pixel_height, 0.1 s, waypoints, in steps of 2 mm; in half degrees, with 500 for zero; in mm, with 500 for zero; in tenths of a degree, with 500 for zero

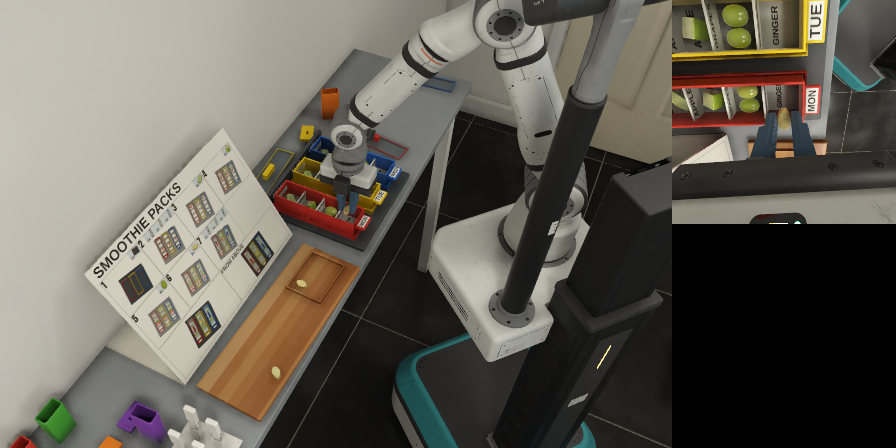R 24 1066 982, 0 100 -1, 91 0 -40, 15. Base. Camera 2003, 0 75 66, 100 0 0

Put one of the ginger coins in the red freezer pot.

R348205464500502500499 B500500500
